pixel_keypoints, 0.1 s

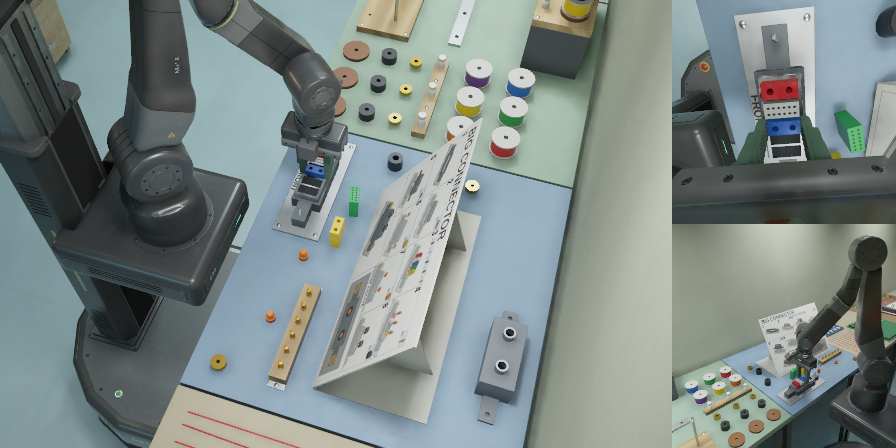R -38 -104 1431, 0 56 83, 95 26 -17, 36. Base. Camera 1188, 0 -56 -83

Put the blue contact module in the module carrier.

R478353501462410501495423500 B500500500
